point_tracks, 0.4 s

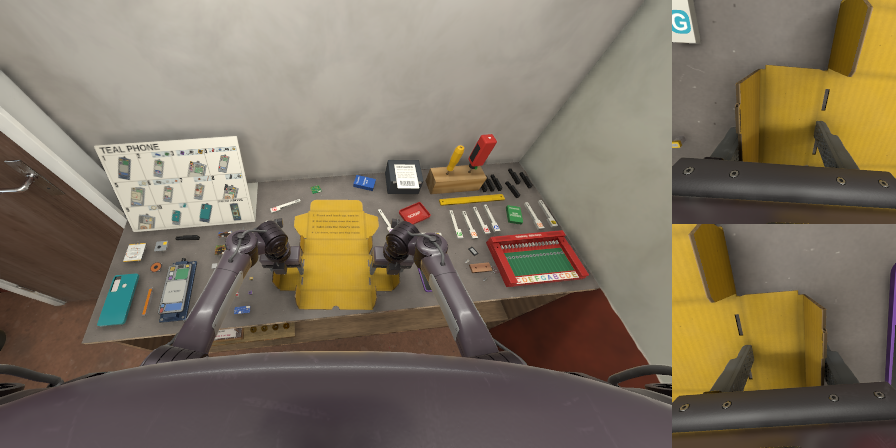R 153 147 851, -7 54 84, 100 4 5, 70. L -148 147 852, 7 54 84, 100 -3 -6, 70. Base. Head 0 57. Camera 1612, 0 -54 -84
0: (393.3, 252.8, 0.750)
1: (369.6, 269.5, 0.849)
2: (397.9, 270.4, 0.853)
10: (278.5, 252.4, 0.751)
11: (301.9, 269.4, 0.849)
12: (273.8, 270.0, 0.854)
base: (0.000, 0.000, 0.000)
head: (0.000, 1.000)

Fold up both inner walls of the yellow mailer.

0: (391.1, 252.7, 0.751)
1: (367.6, 269.3, 0.850)
2: (395.9, 270.2, 0.855)
10: (279.6, 252.0, 0.753)
11: (302.9, 269.0, 0.850)
12: (274.8, 269.6, 0.856)
head: (0.002, 1.000)
